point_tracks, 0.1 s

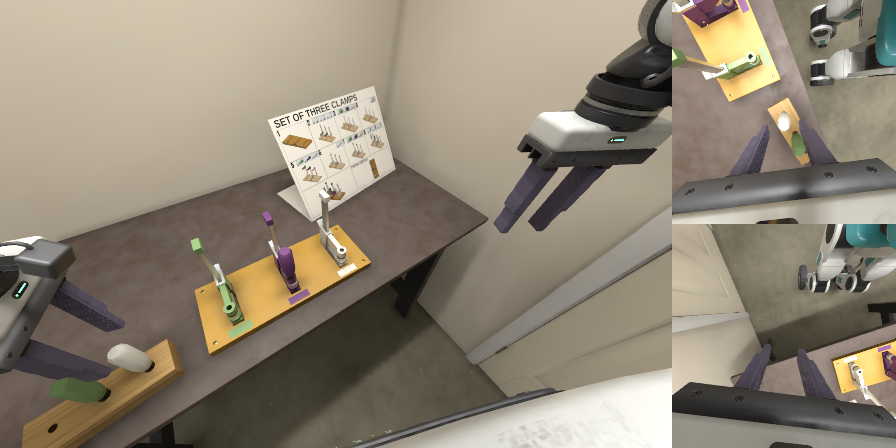R 301 -3 376, 0 69 72, -100 5 -6, 50. L -330 174 329, 0 70 72, 31 69 -66, 56. Base. Camera 1336, 0 -70 -72
0: (576.4, 154.0, 0.290)
1: (541.0, 220.1, 0.378)
2: (500.0, 222.3, 0.374)
10: (20.0, 309.9, 0.243)
11: (92.0, 375.7, 0.304)
12: (111.1, 320.3, 0.354)
base: (0.000, 0.000, 0.000)

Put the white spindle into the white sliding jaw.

0: (576.3, 154.1, 0.290)
1: (541.0, 220.2, 0.378)
2: (500.0, 222.4, 0.374)
10: (25.5, 312.3, 0.247)
11: (95.4, 376.7, 0.309)
12: (113.8, 321.8, 0.358)
